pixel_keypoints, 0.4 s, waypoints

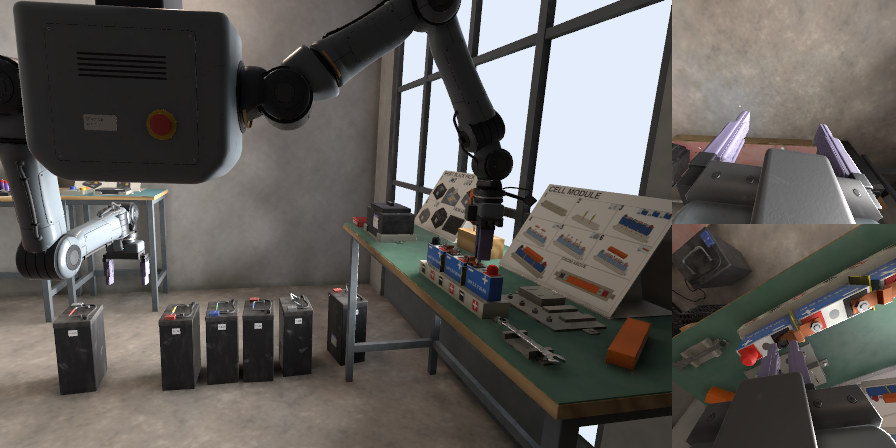R 343 70 943, -3 98 19, 9 -18 98, 16. L -643 174 1242, -4 98 19, 100 2 7, 94. Base. Camera 1175, 3 -98 -19

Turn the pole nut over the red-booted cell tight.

R649471504647550504639544503 L290526500 B500500500
